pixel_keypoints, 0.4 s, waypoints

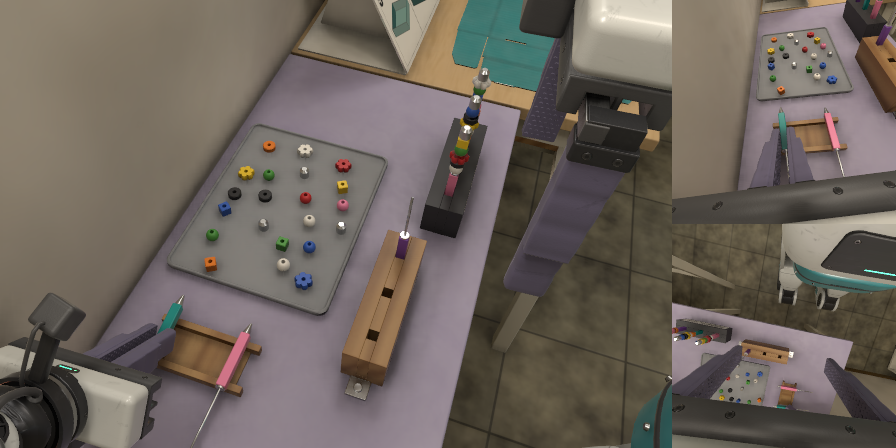R 134 -22 390, -3 61 79, -27 76 -59, 128. L -188 121 606, 18 -10 98, 96 23 -15, 10. Base. Camera 605, 3 -61 -79

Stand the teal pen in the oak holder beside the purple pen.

R769219500 L339686433403627446384630446 B500500500
